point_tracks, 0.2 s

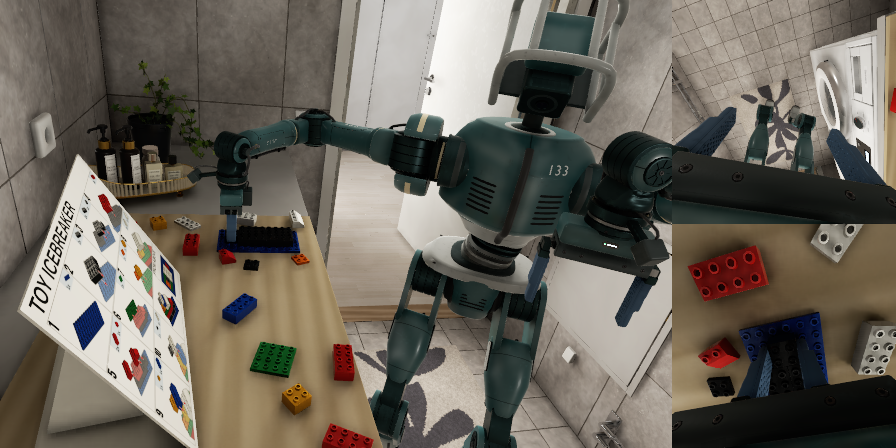R -247 20 1052, -11 89 45, -17 -46 87, 30. L 335 111 621, -12 88 45, -94 -24 23, 110. Base. Camera 562, 12 -88 -45
0: (231.1, 184.4, 0.998)
1: (230.3, 236.6, 1.030)
2: (231.1, 226.4, 1.074)
10: (609.4, 226.8, 0.566)
11: (526.7, 289.6, 0.635)
12: (626.0, 316.0, 0.606)
base: (0.000, 0.000, 0.000)

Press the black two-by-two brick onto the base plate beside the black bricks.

0: (230.7, 184.3, 0.999)
1: (230.4, 235.6, 1.034)
2: (231.0, 227.2, 1.071)
10: (608.3, 226.4, 0.566)
11: (525.7, 289.4, 0.635)
12: (625.2, 315.7, 0.605)
